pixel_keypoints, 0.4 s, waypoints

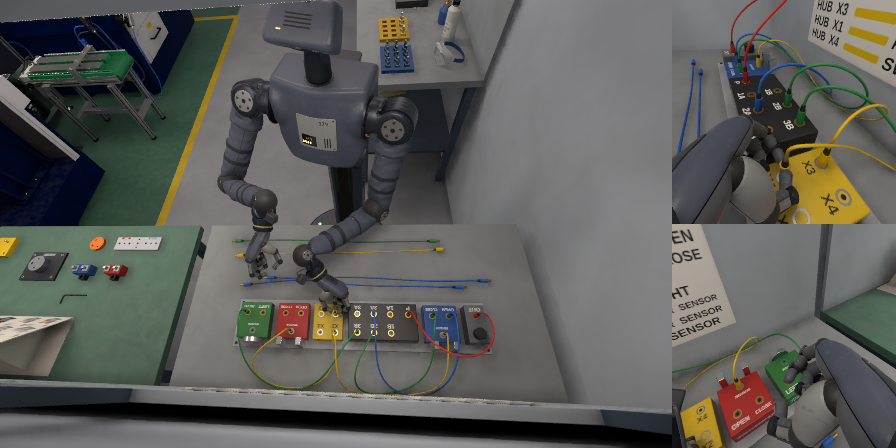R -197 151 918, 45 80 39, -79 56 -25, 10, tips 18 29 106, 17 65 108, 6 43 74, -10 41 66, -21 39 60. L -1 295 979, 0 94 33, -99 -6 16, 2, tips 19 -34 106, 19 -57 108, 6 -45 63, -10 -43 55, -22 -42 50. Base. Camera 1053, -8 -49 -87

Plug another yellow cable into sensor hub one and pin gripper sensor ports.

R413527500440566501430578499t500500500i500500500m500500501r500500499l500500500 L500587508497633508501634509t502476484i505523482m500500500r500500500l500500501 B500500500
